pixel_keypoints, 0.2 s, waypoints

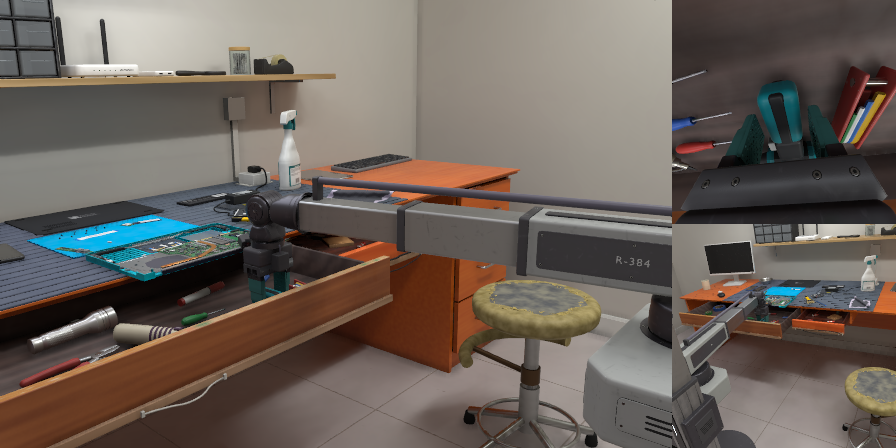R -141 145 1323, 2 97 23, 66 -19 72, 56. Base. Camera 1147, -2 -97 -24

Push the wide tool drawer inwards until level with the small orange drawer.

R430486491419574491445561492 B500501500
